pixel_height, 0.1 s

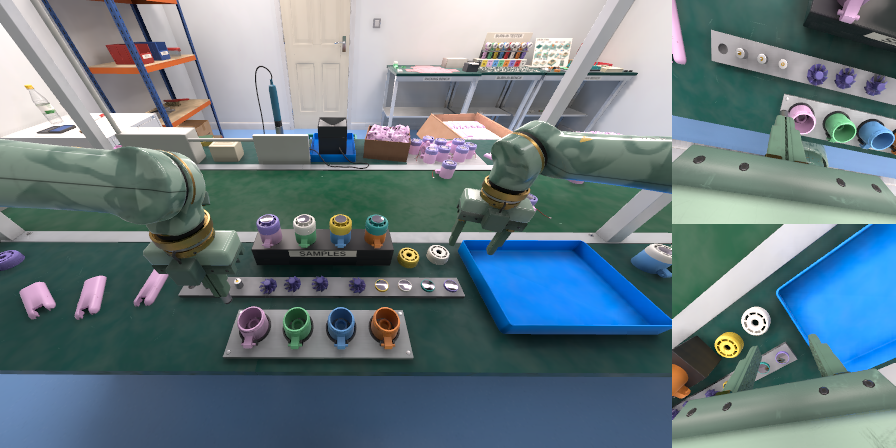R 298 362 336, 0 100 -1, 94 0 -34, 66. L -200 344 214, -1 100 0, 100 1 0, 1. Base. Head 0 42. Camera 456, 0 67 74, 100 0 0

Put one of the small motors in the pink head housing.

L237298110499500499499 B500500500 E500500
